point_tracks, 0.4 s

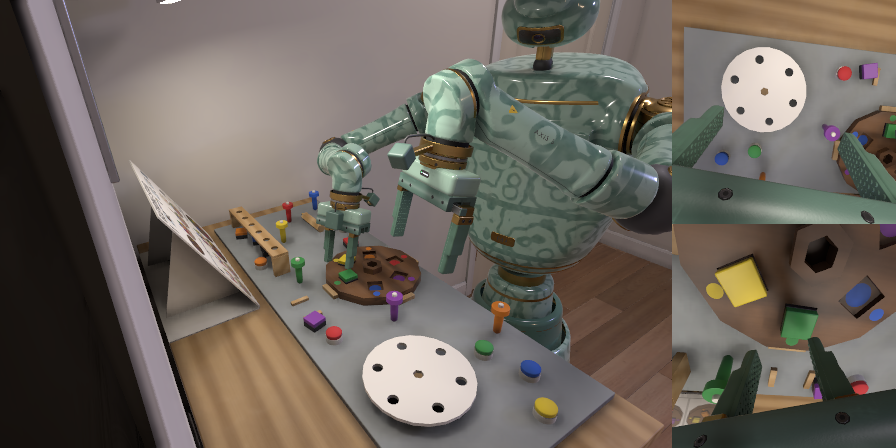R 6 79 897, -10 96 24, 81 22 -54, 46. L 123 31 588, -16 92 36, -42 -39 82, 110. Base. Camera 550, -5 -89 -45
0: (343.7, 205.7, 0.868)
1: (325.9, 254.6, 0.914)
2: (350.2, 262.6, 0.879)
10: (440.3, 163.7, 0.545)
11: (395.6, 226.3, 0.642)
12: (448.7, 265.2, 0.535)
base: (0.000, 0.000, 0.000)

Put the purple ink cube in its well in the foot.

0: (330.9, 227.8, 0.780)
1: (311.6, 278.8, 0.832)
2: (334.6, 291.1, 0.791)
10: (440.6, 163.1, 0.546)
11: (395.8, 225.9, 0.642)
12: (448.9, 264.7, 0.535)
